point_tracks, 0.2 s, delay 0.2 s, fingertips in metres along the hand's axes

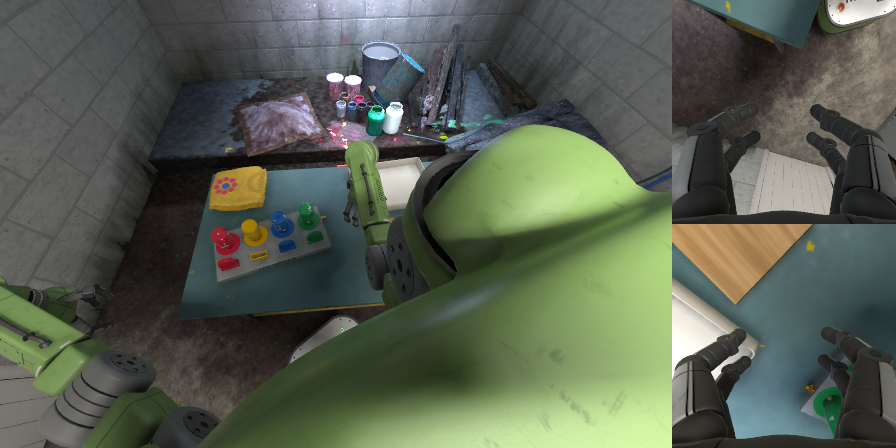R 90 -39 817, 7 59 81, -61 67 -43, 83, tips 19 -50 147, 18 49 146, -18 49 147, -18 -49 147. L -628 241 597, 0 48 88, 39 81 -44, 57, tips 19 36 147, 18 -37 147, -18 -37 147, -18 36 147. Base. Head -37 60. Camera 797, 0 -49 -87
0: (360.2, 188.9, 0.720)
1: (367.4, 203.3, 0.839)
2: (351.5, 221.6, 0.794)
3 thumb: (0.019, -0.050, 0.147)
4 index: (0.018, 0.049, 0.146)
5 middle: (-0.018, 0.049, 0.147)
6 ring: (-0.018, -0.049, 0.147)
10: (48.6, 306.6, 0.492)
11: (98.3, 327.9, 0.580)
12: (100.4, 299.4, 0.614)
13 thumb: (0.019, 0.036, 0.147)
14 index: (0.018, -0.037, 0.147)
15 middle: (-0.018, -0.037, 0.147)
16 ring: (-0.018, 0.036, 0.147)
base: (0.000, 0.000, 0.000)
head: (-0.646, 1.056)

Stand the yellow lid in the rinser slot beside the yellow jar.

0: (393.4, 193.0, 0.731)
1: (392.8, 206.0, 0.854)
2: (382.9, 225.9, 0.802)
4 index: (0.018, 0.050, 0.146)
5 middle: (-0.018, 0.050, 0.147)
6 ring: (-0.018, -0.050, 0.147)
10: (48.5, 306.6, 0.492)
11: (98.3, 327.9, 0.580)
12: (100.4, 299.4, 0.614)
13 thumb: (0.019, 0.037, 0.147)
15 middle: (-0.018, -0.036, 0.147)
16 ring: (-0.018, 0.037, 0.147)
